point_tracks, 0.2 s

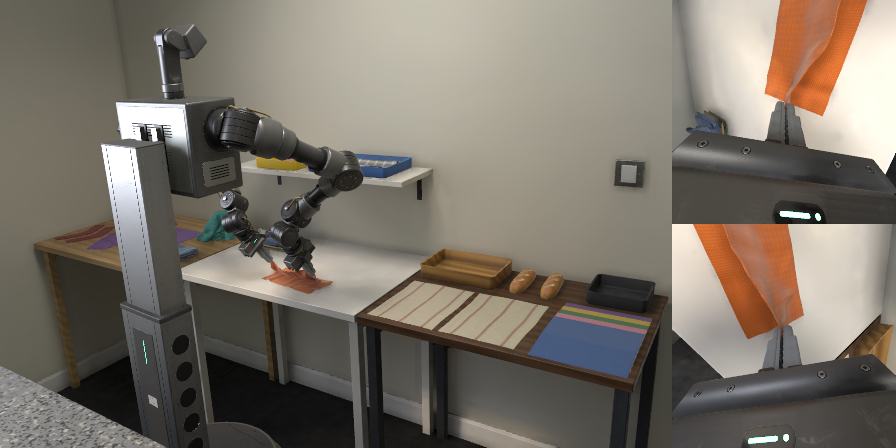R -88 167 2153, 40 65 65, 53 -74 41, 2. L -256 131 2308, 53 67 52, -54 74 -41, 2. Base. Camera 1645, -6 -96 -29
0: (295.1, 249.3, 2.075)
1: (308.4, 272.6, 2.148)
2: (311.8, 267.8, 2.157)
10: (248.6, 236.7, 2.245)
11: (266.0, 259.7, 2.303)
12: (269.3, 255.3, 2.312)
base: (0.000, 0.000, 0.000)

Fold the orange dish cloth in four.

0: (292.3, 255.3, 2.069)
1: (306.8, 277.2, 2.145)
2: (309.8, 272.7, 2.153)
10: (245.5, 242.7, 2.238)
11: (264.0, 264.3, 2.299)
12: (266.9, 260.1, 2.307)
